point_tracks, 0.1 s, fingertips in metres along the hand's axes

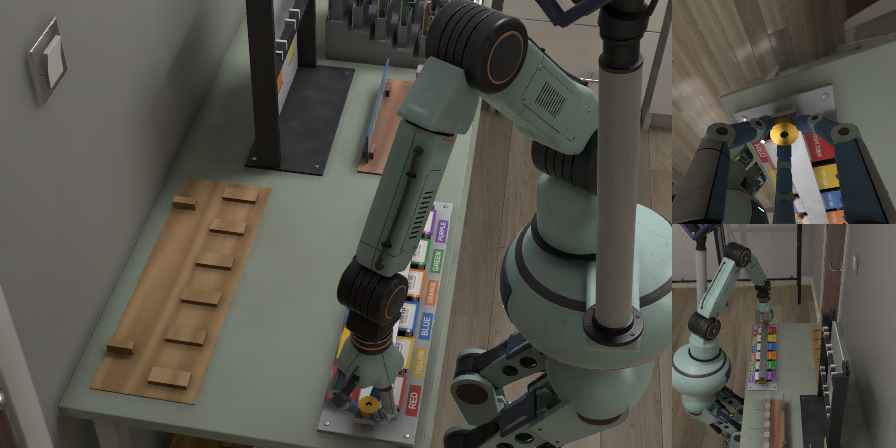R 50 272 1559, 0 73 68, -53 -58 62, 27, tips 0 -21 146, 19 11 146, -18 11 145. Base. Camera 2121, 0 -73 -68
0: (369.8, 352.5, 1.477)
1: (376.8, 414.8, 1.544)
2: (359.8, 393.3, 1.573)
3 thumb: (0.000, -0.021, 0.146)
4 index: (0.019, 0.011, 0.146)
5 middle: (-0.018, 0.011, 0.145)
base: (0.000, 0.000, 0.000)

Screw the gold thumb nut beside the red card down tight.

0: (369.7, 352.6, 1.477)
1: (369.4, 412.7, 1.547)
2: (366.8, 395.4, 1.570)
3 thumb: (0.000, -0.013, 0.142)
4 index: (0.010, 0.005, 0.142)
5 middle: (-0.010, 0.006, 0.142)
